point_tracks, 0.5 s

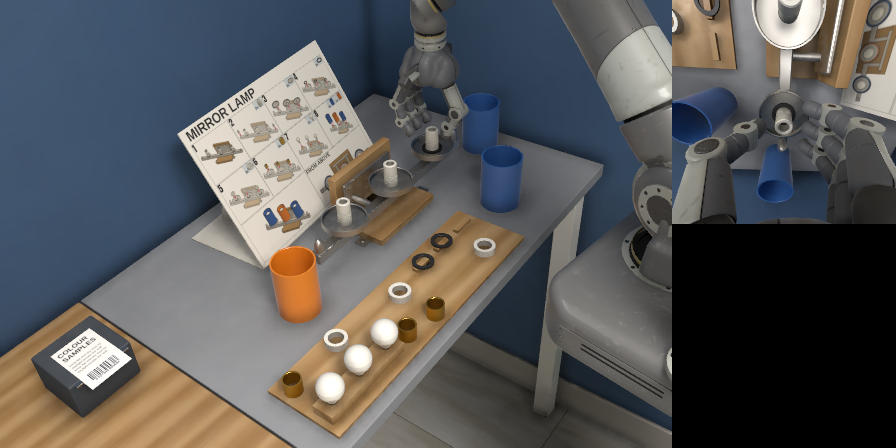R 194 -203 1526, 9 78 63, -77 -35 54, 47, tips 0 -36 176, 30 32 178, 0 35 178, -30 32 178. Base. Camera 948, -9 -78 -62
0: (429.7, 69.8, 1.451)
1: (444.2, 127.7, 1.508)
2: (416.7, 118.6, 1.544)
3: (0.000, -0.036, 0.176)
4: (0.030, 0.032, 0.178)
5: (0.000, 0.035, 0.178)
6: (-0.030, 0.032, 0.178)
base: (0.000, 0.000, 0.000)

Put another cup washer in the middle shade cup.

0: (443.8, 66.8, 1.391)
1: (459.0, 127.3, 1.447)
2: (428.9, 117.5, 1.485)
4: (0.030, 0.034, 0.178)
6: (-0.030, 0.034, 0.178)
